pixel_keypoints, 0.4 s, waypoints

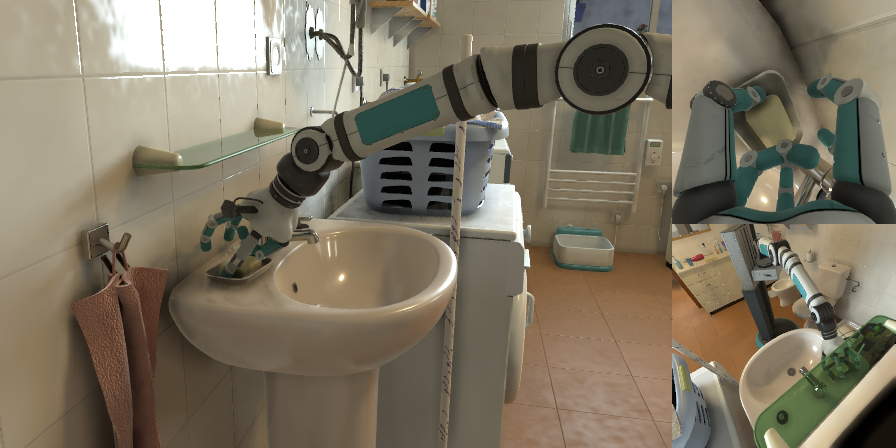R -169 58 1036, -57 69 45, 17 -43 88, 86, tips 0 -47 147, 52 -17 147, 32 44 146, -25 43 150, 20 7 94. Camera 489, 0 -97 -26

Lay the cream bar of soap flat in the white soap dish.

R445447486397546483417500491t500491500i501500500m500502500r492502496l429477553
